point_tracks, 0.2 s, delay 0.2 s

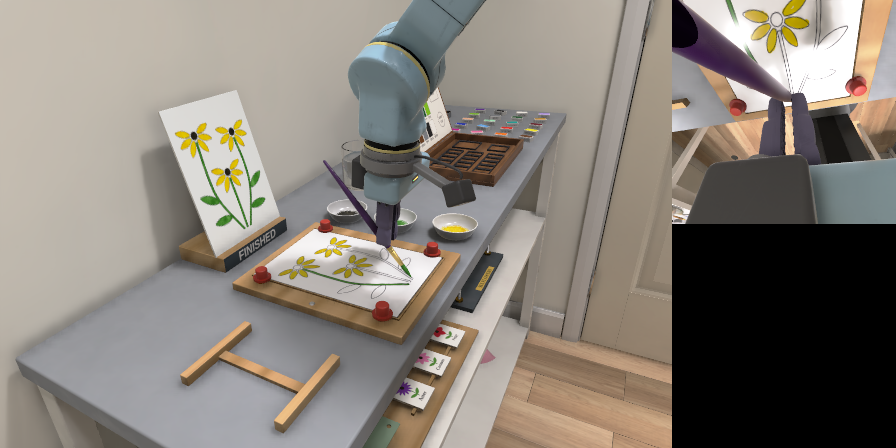R 62 12 599, -1 88 48, 51 -41 76, 7. Camera 355, -5 -90 -44
0: (391.1, 139.6, 0.541)
1: (380.2, 237.3, 0.589)
2: (389.6, 228.0, 0.609)

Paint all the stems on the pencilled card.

0: (389.9, 143.2, 0.545)
1: (380.4, 238.7, 0.595)
2: (387.3, 231.8, 0.610)
